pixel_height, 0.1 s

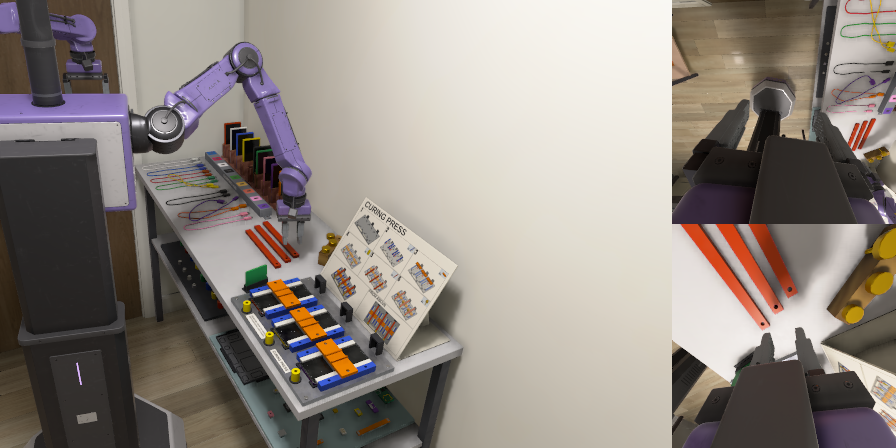R -58 842 1426, 1 100 -1, 98 0 21, 33. L -719 549 1672, 0 100 0, 95 0 32, 94. Base. Camera 923, 4 48 88, 100 -9 0

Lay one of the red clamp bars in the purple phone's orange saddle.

R290231065501467501500 L088100374 B500500500
